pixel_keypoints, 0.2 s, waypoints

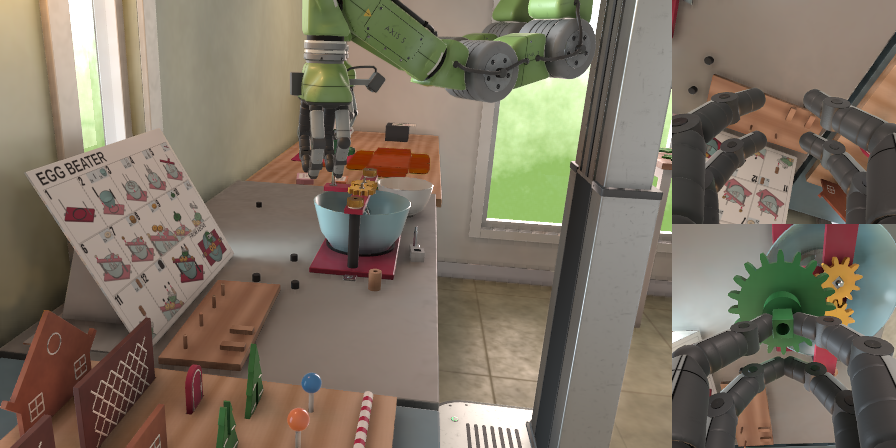R -6 -194 1226, -1 95 30, 99 6 -13, 7, tips 18 -12 145, 18 11 146, -18 4 145, -18 -5 145. L -20 -88 864, -3 95 31, 26 30 -92, 27, tips 19 21 147, 18 -21 147, -18 -21 147, -18 21 147. Base. Camera 1269, 3 -95 -31

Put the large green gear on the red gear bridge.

R497279507492365507501365507t500527484i500461473m500465473r500535473 L488289500489417497482407502t500500500m500499500r500500500 B501500500
